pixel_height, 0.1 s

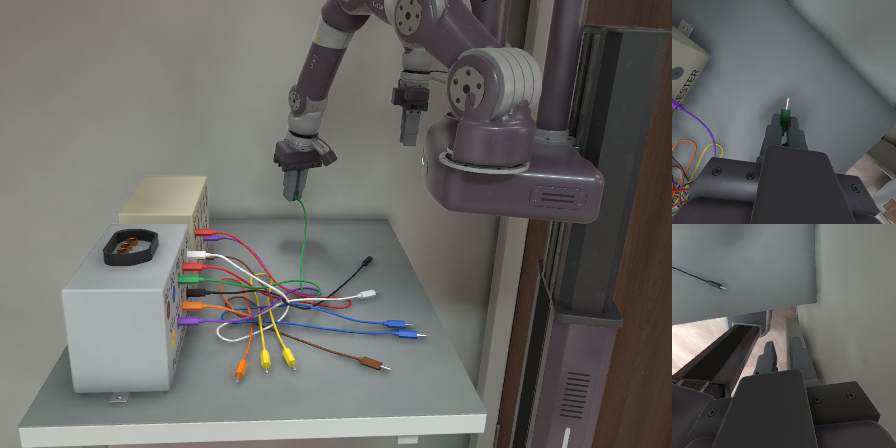R 178 292 1385, -4 100 -1, -12 1 99, 25. L -81 401 1286, -14 97 22, 83 -1 56, 12. Base. Camera 524, 1 34 94, 100 -4 0

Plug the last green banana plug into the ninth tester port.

R407138233 L283191129498466500488 B500500500
